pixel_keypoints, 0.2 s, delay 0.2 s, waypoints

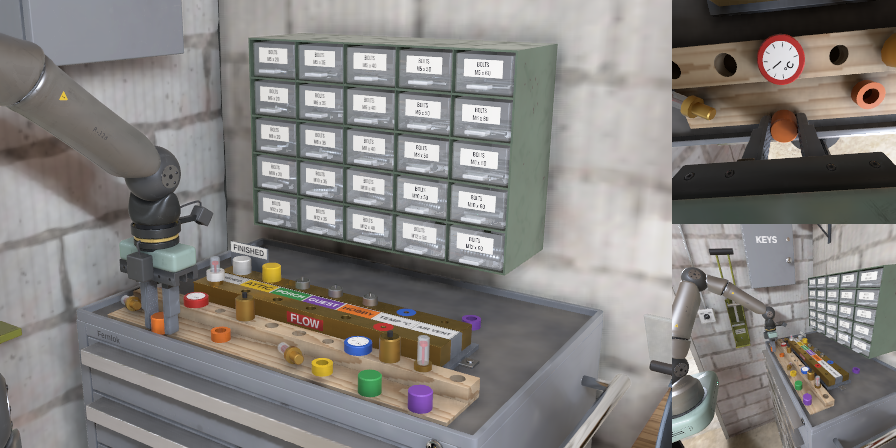R -256 143 1223, 0 96 28, 83 16 -54, 29. Camera 493, 0 -96 -28

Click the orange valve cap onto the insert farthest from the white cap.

R325478488320592487342601490
